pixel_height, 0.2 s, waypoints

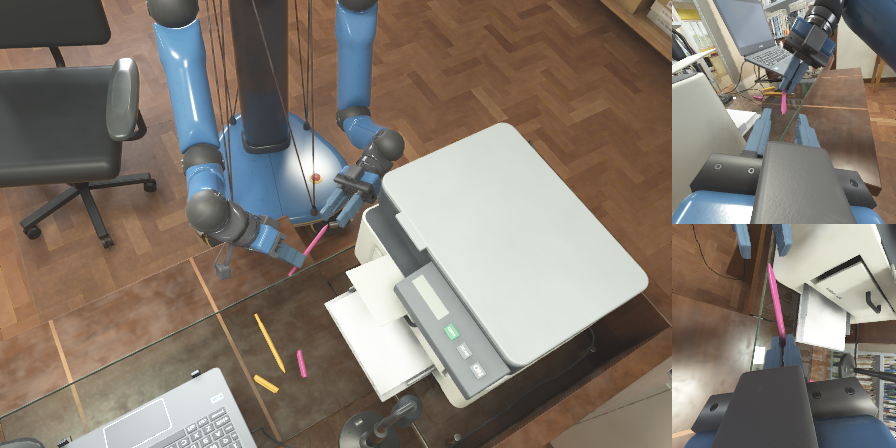R -12 995 484, 72 69 -8, 58 -67 -46, 7. L 67 993 588, -56 9 -83, -74 39 54, 36. Camera 1077, 6 87 50, 100 -7 0

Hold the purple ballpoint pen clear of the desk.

R297254083500500500493 L333215084
